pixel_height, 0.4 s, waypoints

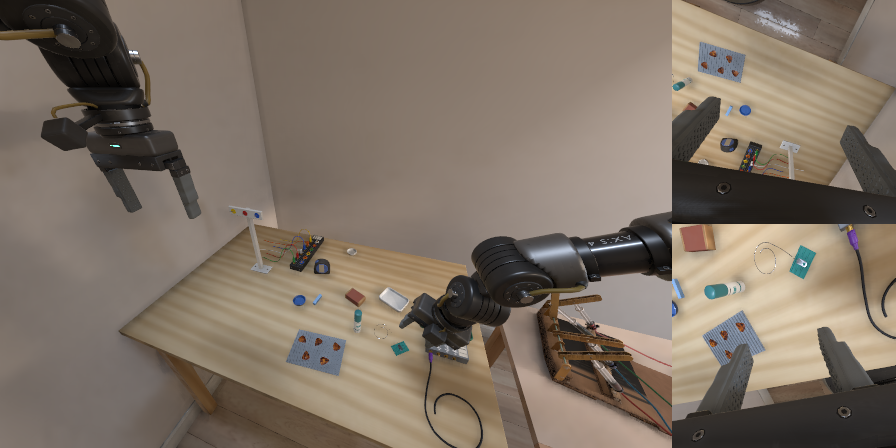R 194 507 320, -22 93 30, 81 34 -48, 60. L -297 177 341, 0 100 0, -98 0 18, 110. Base. Camera 727, 0 53 85, 100 0 0

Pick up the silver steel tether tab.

R407333143498449479500 L161206550 B500500500
